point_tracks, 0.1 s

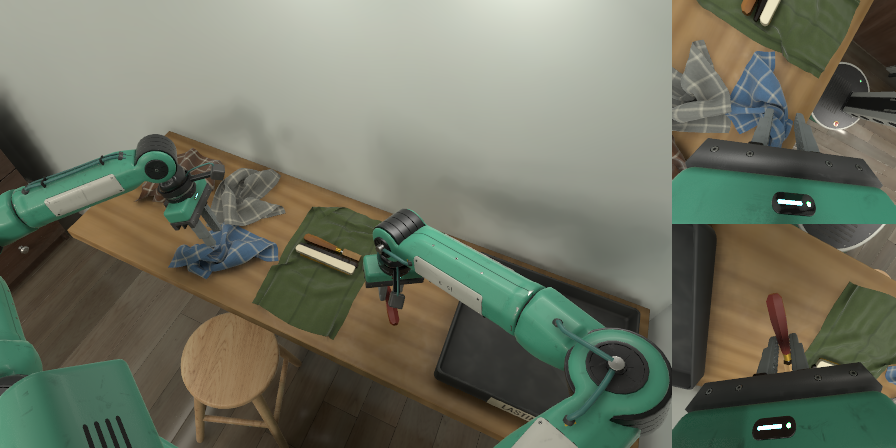R 109 143 948, 0 60 80, -99 9 -6, 17. L -265 20 988, 31 68 67, -13 72 -68, 31. Base. Camera 927, 0 -60 -80
0: (393.9, 261.5, 0.852)
1: (397.0, 291.5, 0.950)
2: (379.2, 293.2, 0.947)
10: (181.3, 192.0, 0.908)
11: (207.5, 241.4, 0.970)
12: (214.9, 223.7, 1.005)
base: (0.000, 0.000, 0.000)

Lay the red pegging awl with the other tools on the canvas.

0: (382.8, 250.5, 0.864)
1: (385.7, 280.0, 0.963)
2: (370.9, 283.4, 0.959)
10: (181.4, 192.1, 0.907)
11: (207.6, 241.4, 0.970)
12: (214.9, 223.8, 1.005)
